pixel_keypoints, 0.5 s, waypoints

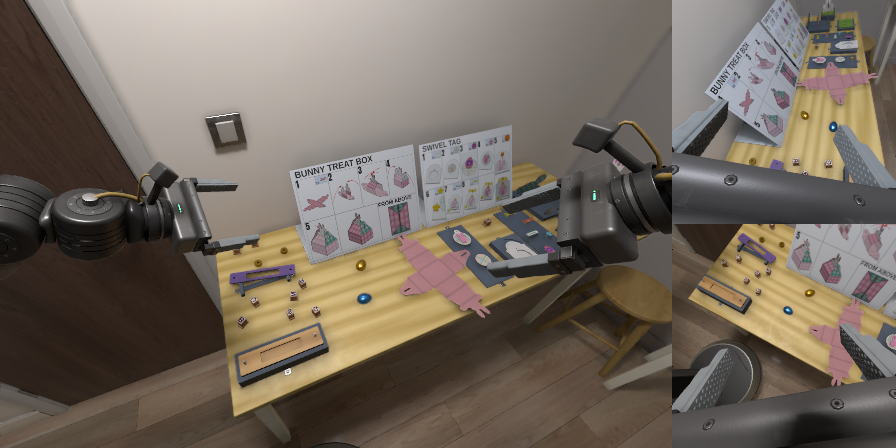R 240 15 379, -47 28 84, 48 -71 51, 110. L -179 -23 508, 71 -11 70, 45 84 -32, 110. Base. Camera 723, 0 -71 -70

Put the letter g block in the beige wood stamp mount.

R785472503 L349499534422528548407473534 B500500500
